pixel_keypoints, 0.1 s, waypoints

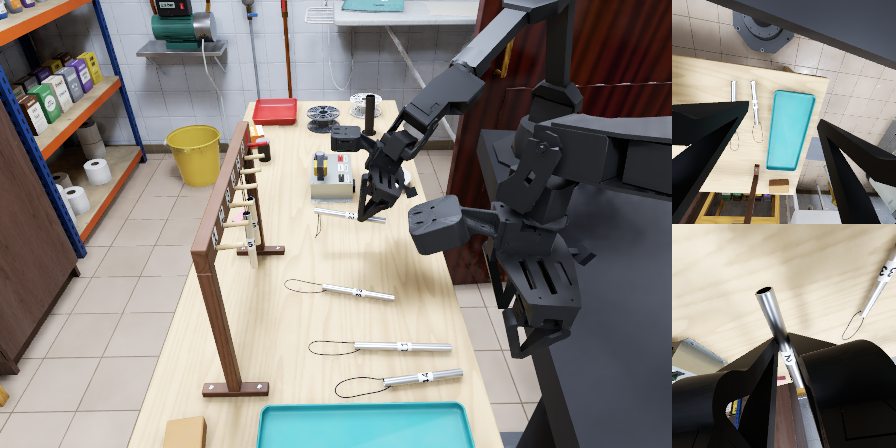R 45 -18 796, -42 72 55, -6 59 -81, 11. L 179 104 460, 0 82 57, -10 57 -82, 66. Camera 545, -1 -79 -61

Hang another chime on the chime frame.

R563394401513472381515482388 L699508502679698502661605502
